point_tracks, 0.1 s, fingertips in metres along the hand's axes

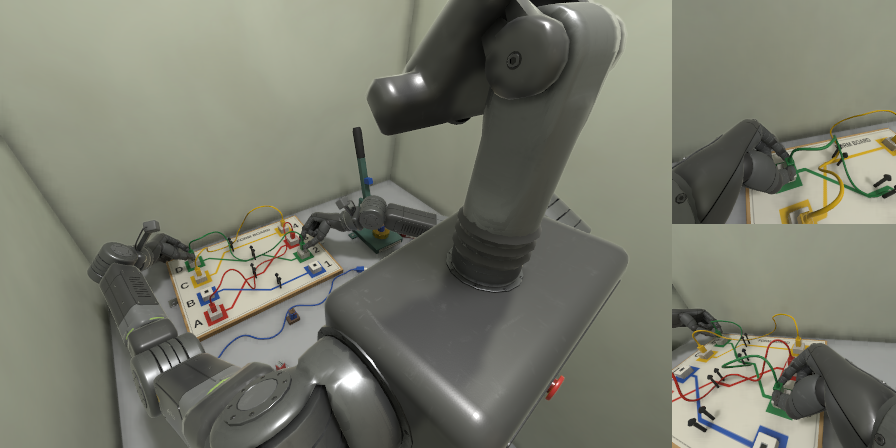R -91 55 905, -63 77 14, -56 -57 61, 2, tips 17 34 124, 16 58 125, 7 44 66, -10 42 59, -21 41 54. L -409 82 867, 54 34 77, 55 54 -63, 1, tips 16 -35 124, 16 -59 126, 6 -44 65, -10 -42 58, -21 -41 53. Base. Camera 674, 1 -78 -63
0: (329.6, 210.0, 0.888)
1: (305.6, 244.3, 0.898)
2: (301.8, 239.7, 0.911)
3 thumb: (0.017, 0.034, 0.124)
4 index: (0.016, 0.058, 0.125)
5 middle: (0.007, 0.044, 0.066)
6 ring: (-0.010, 0.042, 0.059)
7 little: (-0.021, 0.041, 0.054)
10: (144.3, 239.5, 0.775)
11: (188.8, 254.9, 0.860)
12: (186.9, 250.3, 0.874)
13 thumb: (0.016, -0.035, 0.124)
14 index: (0.016, -0.059, 0.126)
15 middle: (0.006, -0.044, 0.065)
16 ring: (-0.010, -0.042, 0.058)
17 little: (-0.021, -0.041, 0.053)
base: (0.000, 0.000, 0.000)

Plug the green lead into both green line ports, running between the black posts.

0: (325.4, 208.9, 0.875)
1: (305.2, 244.7, 0.899)
2: (301.7, 240.6, 0.912)
3 thumb: (0.017, 0.044, 0.121)
4 index: (0.017, 0.050, 0.123)
5 middle: (0.007, 0.044, 0.064)
6 ring: (-0.010, 0.042, 0.057)
7 little: (-0.021, 0.041, 0.052)
10: (148.8, 235.6, 0.776)
11: (189.1, 255.6, 0.862)
12: (187.3, 251.2, 0.875)
13 thumb: (0.016, -0.046, 0.121)
14 index: (0.018, -0.047, 0.121)
15 middle: (0.006, -0.045, 0.064)
16 ring: (-0.010, -0.043, 0.057)
17 little: (-0.021, -0.041, 0.052)
